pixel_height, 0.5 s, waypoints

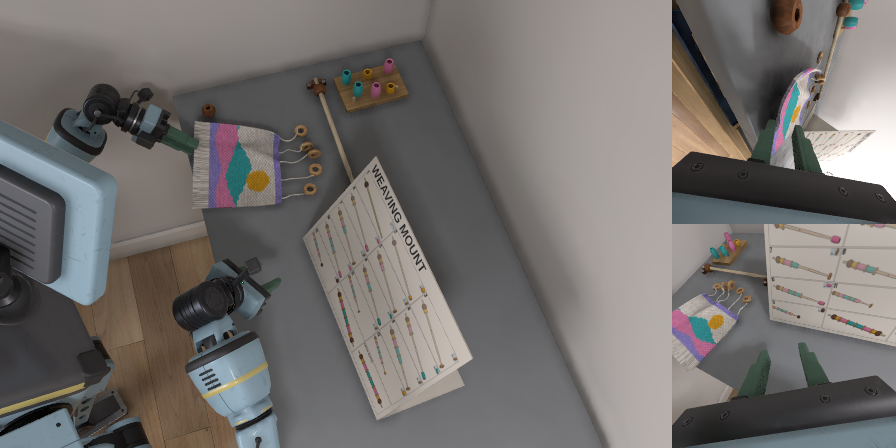R -95 1308 513, 47 70 55, 76 0 -65, 40. L -283 1396 859, 86 47 -20, 46 -88 -9, 24. Base. Camera 1440, 3 90 43, 100 -3 0

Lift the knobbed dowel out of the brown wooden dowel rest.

R264275132 L198134108519529509500 B500500500
